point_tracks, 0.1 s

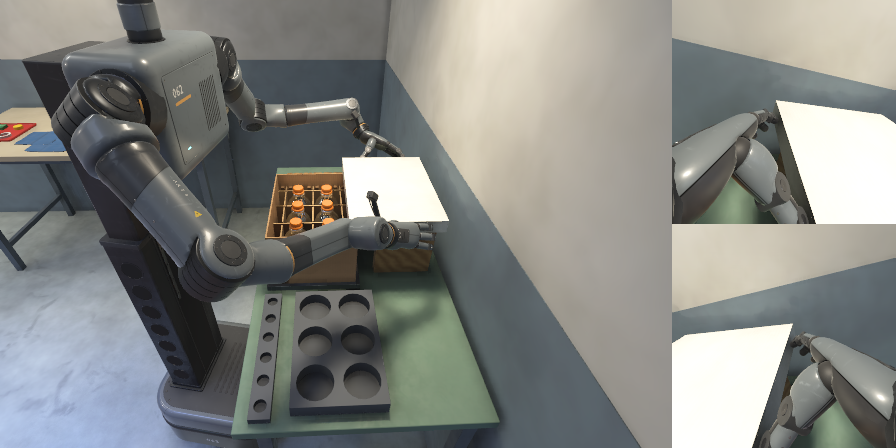R 173 20 971, -4 4 100, 100 8 4, 96, tips 16 -37 107, 32 130 106, 6 131 107, -21 131 104. L 160 -213 1264, 3 98 -21, -99 0 -13, 96, tips 16 37 106, 32 -130 107, 6 -131 107, -20 -130 104. Base. Camera 832, 1 -79 -61
0: (408.6, 229.1, 0.852)
1: (376.8, 228.6, 0.969)
2: (418.4, 231.7, 0.974)
3: (0.016, -0.037, 0.107)
4: (0.032, 0.130, 0.106)
5: (0.006, 0.131, 0.107)
6: (-0.021, 0.131, 0.104)
10: (377.8, 132.8, 1.289)
11: (363.7, 163.3, 1.256)
12: (395.2, 164.0, 1.272)
13: (0.016, 0.037, 0.106)
14: (0.032, -0.130, 0.107)
15: (0.006, -0.131, 0.107)
16: (-0.020, -0.130, 0.104)
base: (0.000, 0.000, 0.000)

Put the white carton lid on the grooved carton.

0: (386.5, 228.4, 0.850)
1: (357.4, 227.7, 0.967)
2: (399.2, 230.8, 0.972)
3: (0.019, -0.038, 0.106)
4: (0.032, 0.129, 0.106)
6: (-0.020, 0.131, 0.103)
10: (363.2, 133.1, 1.286)
11: (348.7, 163.6, 1.251)
12: (380.5, 164.4, 1.267)
13: (0.019, 0.038, 0.105)
14: (0.032, -0.130, 0.106)
15: (0.006, -0.132, 0.107)
16: (-0.020, -0.131, 0.104)
